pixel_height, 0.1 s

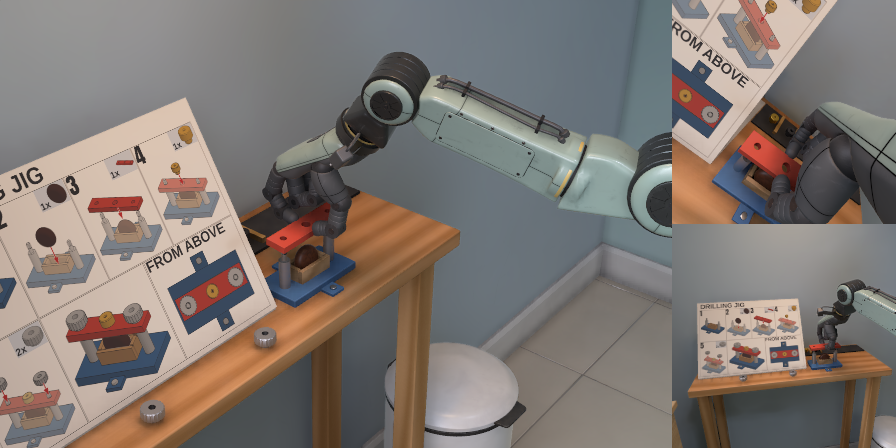R -35 722 1206, 1 100 -2, -80 1 60, 13, tips 23 36 128, 23 82 130, 8 54 75, -13 52 67. Base. Camera 801, 0 51 86, 100 0 0

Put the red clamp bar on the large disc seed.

R308229079496500497487t501512494i502488495m500499501r500500500 B500500500
